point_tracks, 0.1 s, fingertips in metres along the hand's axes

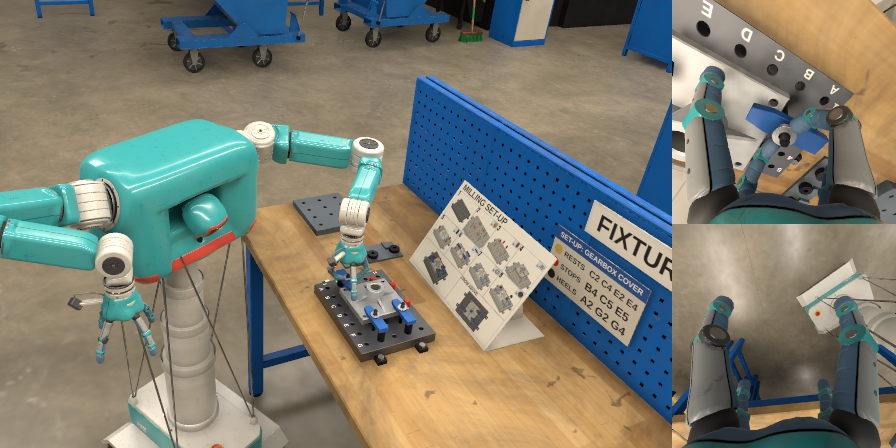R -445 241 1290, -7 84 53, 48 -44 76, 126, tips 0 -73 123, 72 0 123, 0 72 123, -72 0 123. L 33 152 1658, -6 85 52, -98 4 -18, 20, tips 0 18 111, 80 0 120, 0 -15 111, -86 0 117. Base. Camera 1079, 6 -85 -53
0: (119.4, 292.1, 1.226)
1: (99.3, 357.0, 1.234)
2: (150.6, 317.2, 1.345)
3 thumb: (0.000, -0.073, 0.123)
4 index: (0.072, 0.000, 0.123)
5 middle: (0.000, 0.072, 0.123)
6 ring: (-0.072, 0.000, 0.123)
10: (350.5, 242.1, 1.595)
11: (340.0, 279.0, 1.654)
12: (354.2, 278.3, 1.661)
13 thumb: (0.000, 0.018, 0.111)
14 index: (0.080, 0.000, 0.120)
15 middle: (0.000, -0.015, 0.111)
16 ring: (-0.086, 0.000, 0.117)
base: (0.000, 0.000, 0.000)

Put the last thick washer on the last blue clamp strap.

10: (350.9, 241.5, 1.595)
11: (340.7, 278.4, 1.654)
12: (354.2, 277.7, 1.661)
13 thumb: (0.000, 0.019, 0.111)
14 index: (0.080, 0.000, 0.119)
15 middle: (0.000, -0.014, 0.111)
16 ring: (-0.087, 0.000, 0.117)
base: (0.000, 0.000, 0.001)
